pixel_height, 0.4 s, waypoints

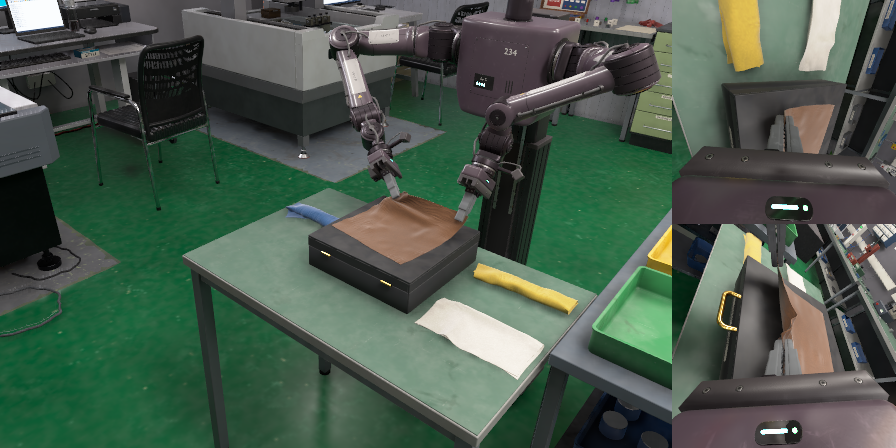R 168 664 1368, 27 48 -83, -51 -67 -55, 2. L 318 660 1239, -41 80 -45, -54 -61 -58, 2. Base. Camera 797, 1 48 88, 100 -1 0

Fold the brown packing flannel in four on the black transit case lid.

R400194128500499499498 L467215132497500503498 B500500500
